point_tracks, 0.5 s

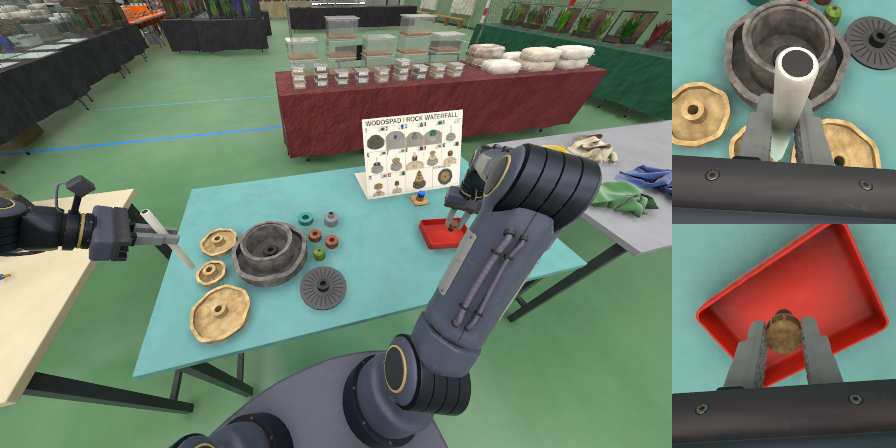R 381 -3 721, 0 68 73, -92 -28 26, 25. L -365 26 496, 62 11 78, 59 59 -55, 15. Base. Head -21 47. Camera 607, 0 -68 -73
0: (469.6, 193.0, 0.633)
1: (460.9, 224.0, 0.715)
2: (445.9, 220.1, 0.727)
10: (90.8, 230.3, 0.403)
11: (171.7, 239.8, 0.487)
12: (168.8, 230.1, 0.506)
base: (0.000, 0.000, 0.000)
head: (-0.375, 0.820)

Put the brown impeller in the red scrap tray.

0: (461.1, 201.1, 0.671)
1: (456.7, 230.6, 0.750)
2: (436.4, 225.1, 0.767)
10: (91.1, 230.2, 0.404)
11: (171.3, 237.7, 0.491)
12: (169.6, 231.7, 0.503)
